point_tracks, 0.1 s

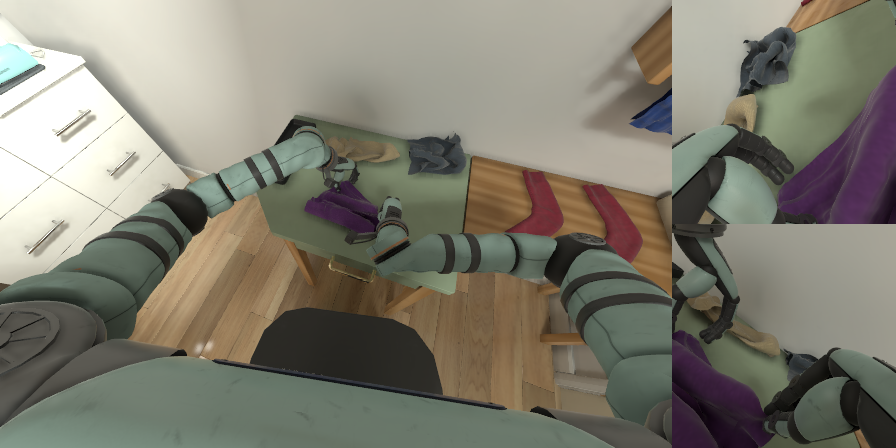R 123 -28 589, -1 8 100, 37 -93 8, 0, tips 12 34 105, 17 42 105, 3 42 105. L 30 -120 674, 5 54 84, -79 53 -30, 39, tips 12 -13 104, 18 -65 105, 3 -65 106. Base. Camera 1332, -2 -47 -88
0: (394.6, 205.1, 0.470)
1: (380.6, 215.8, 0.589)
2: (383.3, 208.8, 0.590)
3: (0.012, 0.034, 0.105)
4: (0.017, 0.042, 0.105)
5: (0.003, 0.042, 0.105)
10: (344.4, 151.0, 0.574)
11: (337.2, 188.0, 0.666)
12: (352.4, 178.7, 0.683)
13: (0.012, -0.013, 0.104)
14: (0.018, -0.065, 0.105)
15: (0.003, -0.065, 0.106)
base: (0.000, 0.000, 0.000)

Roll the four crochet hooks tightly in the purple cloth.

0: (394.6, 205.1, 0.470)
1: (380.5, 215.8, 0.588)
2: (383.3, 208.8, 0.590)
3: (0.015, 0.056, 0.095)
4: (0.016, 0.029, 0.099)
5: (0.004, 0.036, 0.102)
10: (344.1, 153.4, 0.582)
11: (337.1, 189.6, 0.674)
12: (352.0, 180.3, 0.691)
13: (0.012, -0.014, 0.104)
